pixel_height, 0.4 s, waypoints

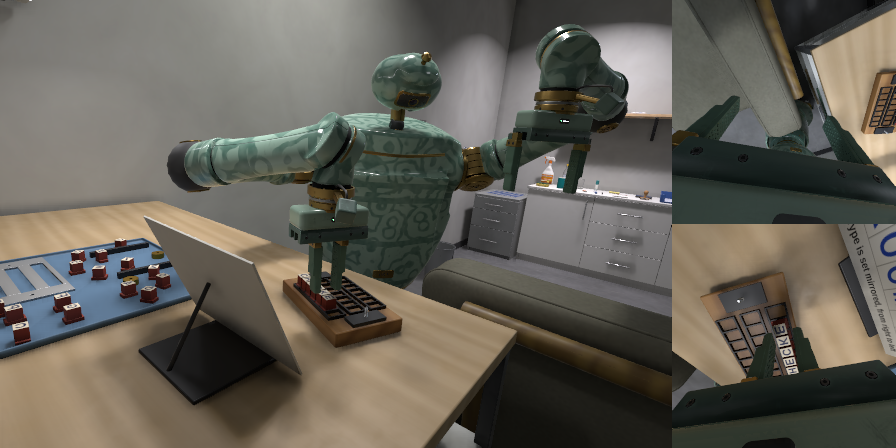R -1 231 543, 0 100 0, -89 0 -46, 25. L 359 70 645, 0 100 0, -98 0 -19, 110. Base. Camera 301, 2 24 97, 100 -6 0

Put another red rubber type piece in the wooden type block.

R251257078501530499500 L539184231 B500500500
